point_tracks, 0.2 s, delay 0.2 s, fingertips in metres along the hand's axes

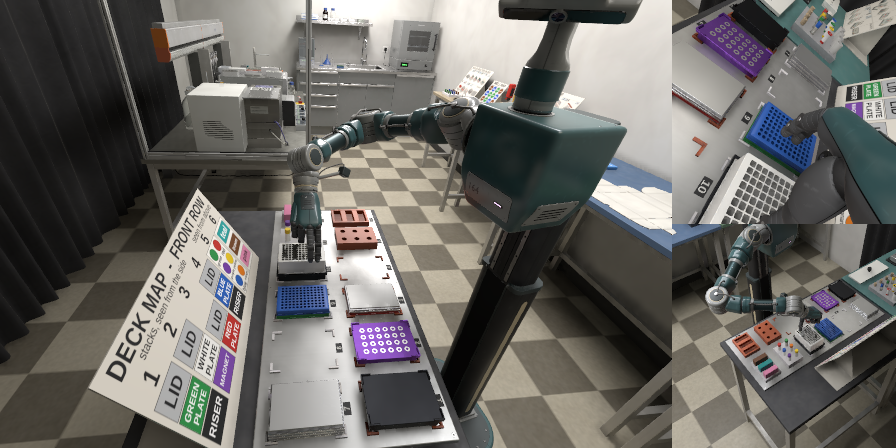R -61 54 833, -5 84 55, 11 55 -83, 93, tips 15 -7 124, 24 101 125, 7 101 125, -10 40 65, -21 39 60. Base. Camera 613, 5 -83 -55
0: (312.1, 204.0, 0.768)
1: (310.7, 231.4, 0.880)
2: (312.9, 257.2, 0.786)
3 thumb: (0.015, -0.007, 0.124)
4 index: (0.024, 0.101, 0.125)
5 middle: (0.007, 0.101, 0.125)
6 ring: (-0.010, 0.040, 0.065)
7 little: (-0.021, 0.039, 0.060)
base: (0.000, 0.000, 0.000)

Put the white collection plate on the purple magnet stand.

0: (300.4, 205.3, 0.791)
1: (300.4, 231.7, 0.903)
2: (301.4, 256.9, 0.810)
